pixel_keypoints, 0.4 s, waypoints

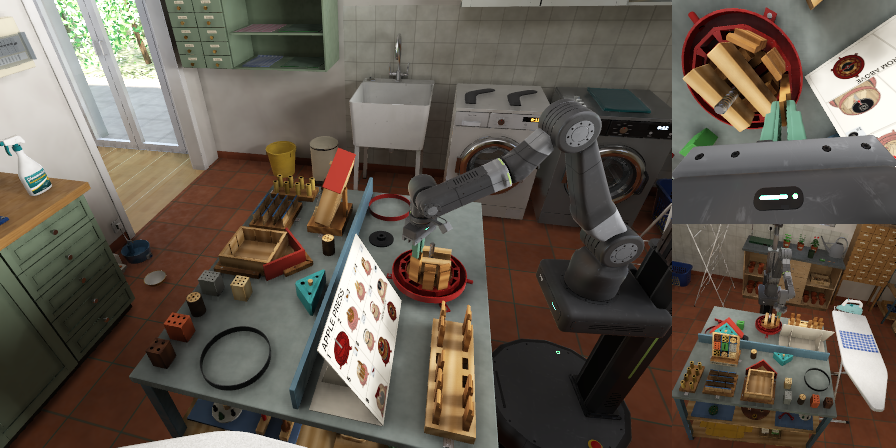R 252 89 1199, 4 81 59, -70 45 -56, 7. Base. Camera 979, -4 -81 -59

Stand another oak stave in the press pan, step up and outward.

R583498503581542501578546505
